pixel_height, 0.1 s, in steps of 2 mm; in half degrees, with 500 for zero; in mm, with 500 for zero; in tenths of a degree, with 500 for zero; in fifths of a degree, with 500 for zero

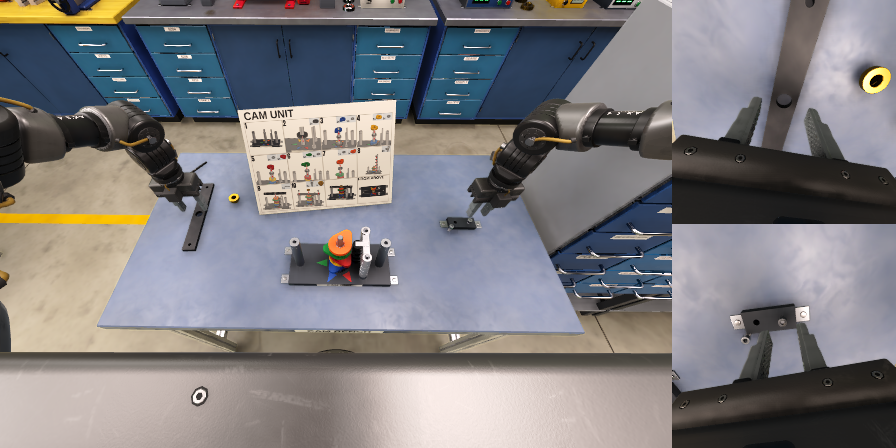R 404 602 429, 0 100 0, 100 0 9, 31. L -427 625 464, 0 100 0, 100 0 4, 54. Base. Head 0 57. Camera 1523, 0 84 54, 100 0 0

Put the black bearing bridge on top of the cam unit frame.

R477210460 L196210438 B500500500
